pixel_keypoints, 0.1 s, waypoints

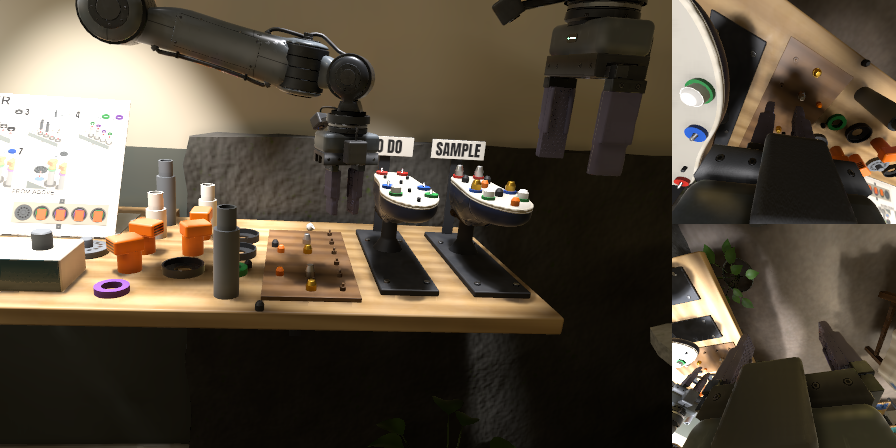R 240 -71 522, -6 96 27, 8 28 -96, 94. L 11 -30 872, -6 96 27, -92 5 -38, 27. Base. Camera 345, 6 -96 -27

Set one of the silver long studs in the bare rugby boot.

R762204499 L496388508485498495498489520 B500500500
